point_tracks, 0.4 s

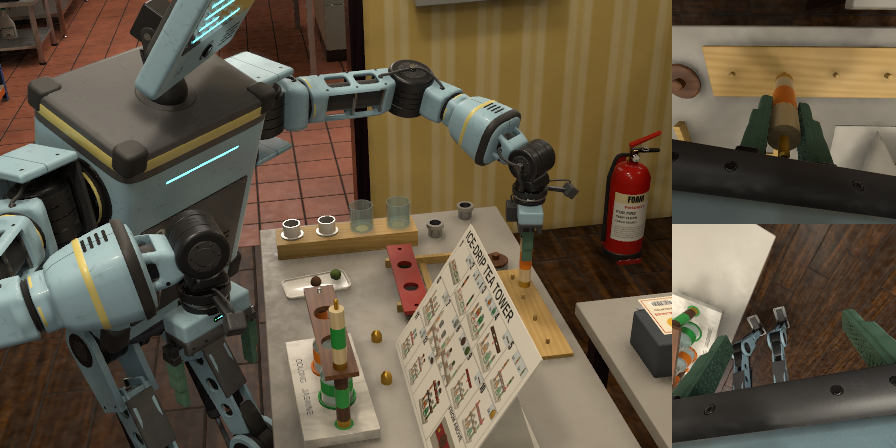R -163 207 1177, 6 88 48, -68 39 -62, 110. L 395 56 1778, 5 87 49, -11 49 -86, 24. Base. Camera 1055, -6 -87 -48
0: (205.3, 301.1, 1.120)
1: (251.5, 350.9, 1.218)
2: (179.0, 397.6, 1.137)
10: (528.2, 199.0, 1.719)
11: (525.8, 255.6, 1.759)
12: (524.2, 244.6, 1.797)
base: (0.000, 0.000, 0.000)

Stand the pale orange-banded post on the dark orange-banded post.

0: (205.0, 301.0, 1.120)
1: (251.2, 350.8, 1.218)
2: (178.7, 397.6, 1.137)
10: (529.4, 179.4, 1.698)
11: (526.7, 235.9, 1.742)
12: (525.4, 227.6, 1.771)
